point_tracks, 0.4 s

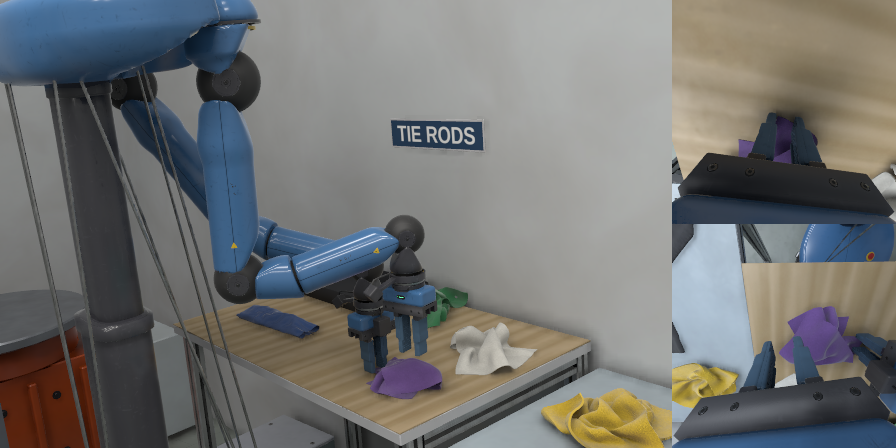R 149 237 1514, 9 97 21, -74 -8 67, 27. L 86 305 1699, 10 97 21, 79 -21 58, 24. Base. Camera 1544, -9 -97 -22
0: (407.4, 286.3, 1.489)
1: (421.8, 347.6, 1.498)
2: (402.2, 343.2, 1.530)
10: (369.5, 310.9, 1.674)
11: (382.1, 360.0, 1.712)
12: (366.8, 366.3, 1.687)
base: (0.000, 0.000, 0.000)

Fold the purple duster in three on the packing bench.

0: (407.8, 286.4, 1.489)
1: (422.2, 347.8, 1.498)
2: (402.5, 343.3, 1.530)
10: (370.4, 311.8, 1.677)
11: (381.4, 361.5, 1.713)
12: (369.0, 366.6, 1.692)
